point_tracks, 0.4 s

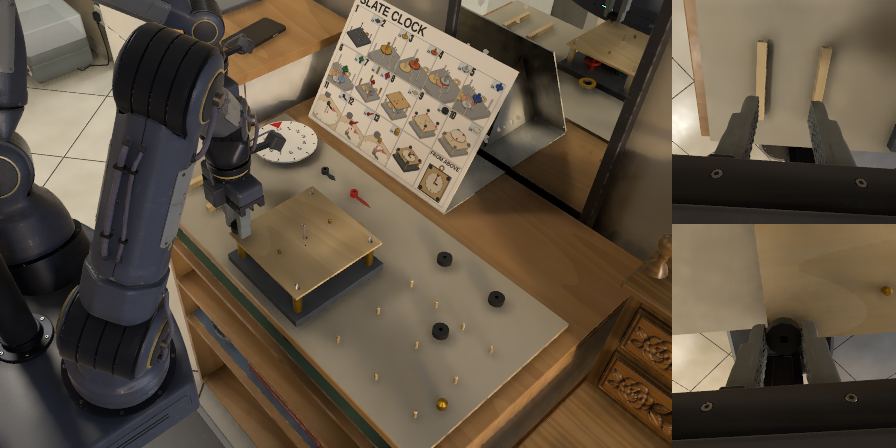R -168 1 1133, -1 70 71, 65 54 -53, 27. L -224 -182 1257, 0 70 71, 65 54 -53, 40. Base. Camera 914, 1 -70 -71
0: (229.6, 170.8, 1.048)
1: (229.3, 216.4, 1.146)
2: (245.0, 231.2, 1.121)
10: (209.3, 73.4, 1.172)
11: (226.5, 135.1, 1.241)
12: (209.0, 120.6, 1.273)
base: (0.000, 0.000, 0.000)

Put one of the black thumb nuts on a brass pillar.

0: (229.9, 172.2, 1.051)
1: (227.8, 216.0, 1.151)
2: (247.1, 234.2, 1.121)
10: (209.4, 73.6, 1.171)
11: (226.5, 135.3, 1.241)
12: (209.0, 120.7, 1.273)
